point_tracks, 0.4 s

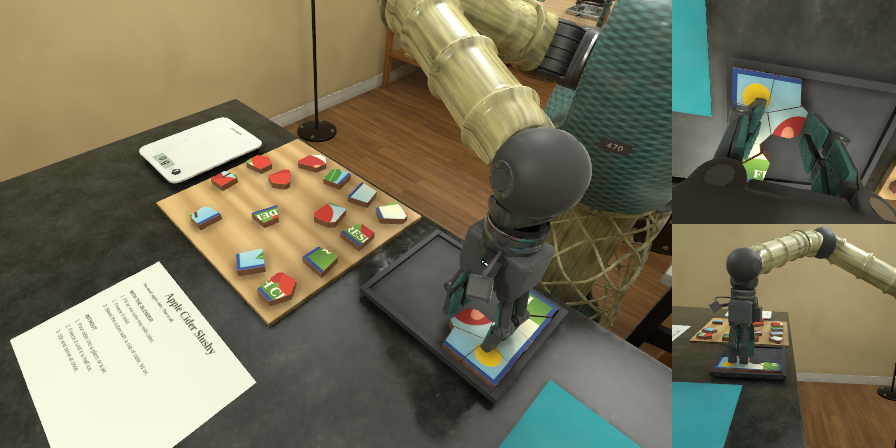R 191 122 550, -1 74 67, -57 -56 60, 55. Camera 505, 0 -73 -68
0: (503.9, 252.3, 0.469)
1: (501.0, 334.9, 0.527)
2: (457.1, 295.6, 0.573)

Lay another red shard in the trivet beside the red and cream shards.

0: (499.7, 240.7, 0.467)
1: (496.9, 325.0, 0.525)
2: (454.0, 286.2, 0.571)
